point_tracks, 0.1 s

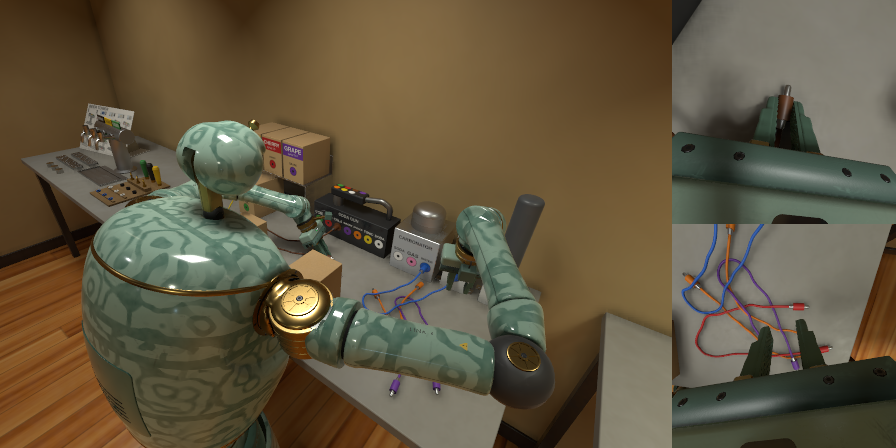R 297 152 804, 4 71 70, 96 17 -23, 29. L -35 114 1194, 48 83 30, -31 48 -82, 16. Base. Camera 732, 4 -86 -51
0: (469.0, 253.4, 0.720)
1: (446.6, 283.3, 0.809)
2: (467.4, 287.6, 0.798)
10: (308.6, 227.3, 1.158)
11: (323.5, 257.5, 1.179)
12: (326.9, 251.9, 1.209)
base: (0.000, 0.000, 0.000)

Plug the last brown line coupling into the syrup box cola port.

0: (468.9, 253.3, 0.719)
1: (446.5, 283.2, 0.809)
2: (467.3, 287.5, 0.798)
10: (307.4, 220.1, 1.144)
11: (322.3, 249.8, 1.173)
12: (324.2, 246.8, 1.190)
